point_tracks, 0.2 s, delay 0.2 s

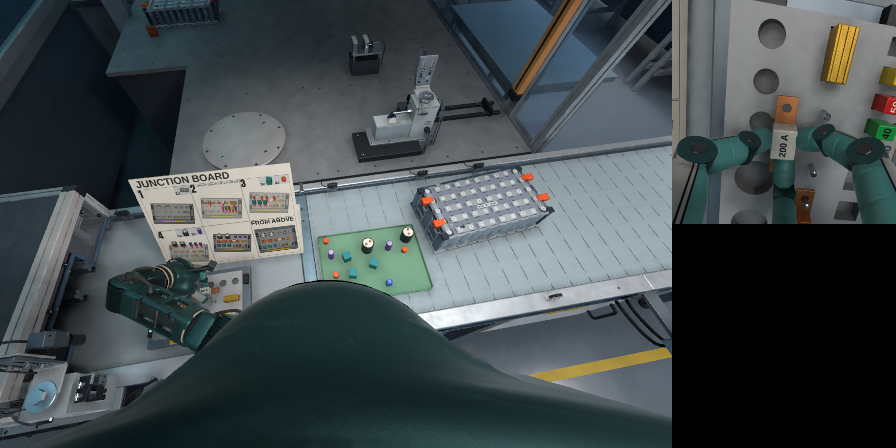R -383 193 802, 11 49 86, -20 86 -47, 17, tips 0 -19 152, 16 9 152, -12 7 150. Base. Camera 844, 0 -50 -87
0: (175.5, 276.8, 0.698)
1: (203.5, 284.3, 0.811)
2: (198.0, 297.1, 0.793)
3: (0.000, -0.019, 0.152)
4: (0.016, 0.009, 0.152)
5: (-0.012, 0.007, 0.150)
base: (0.000, 0.000, 0.000)

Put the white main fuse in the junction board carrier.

0: (175.6, 277.0, 0.699)
1: (203.5, 284.6, 0.811)
2: (198.2, 297.0, 0.794)
